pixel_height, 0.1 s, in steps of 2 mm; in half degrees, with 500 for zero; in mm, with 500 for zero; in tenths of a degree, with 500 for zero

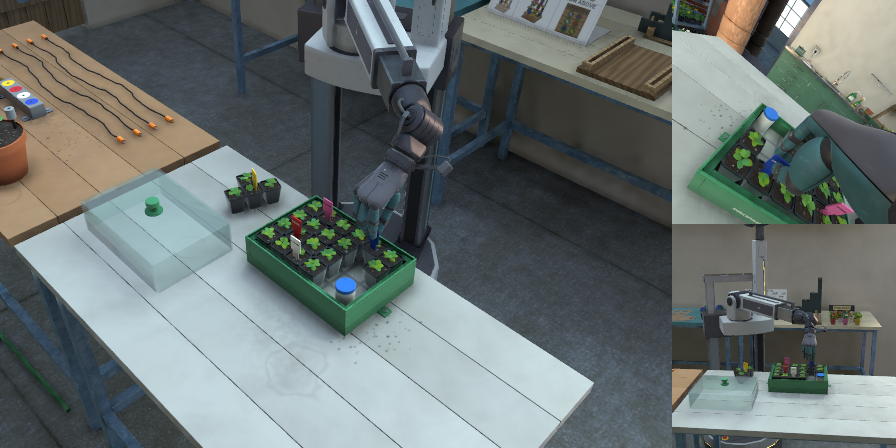R 99 885 1044, -9 99 -11, -71 -14 -69, 7, tips 15 36 121, 21 59 122, 4 58 123, -13 54 120, -28 55 107. Base. Camera 1852, 1 64 77, 100 -2 0

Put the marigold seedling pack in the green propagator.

R373222494496498499520t500490500i500511501m500511499r500515500l500517501 B500500500
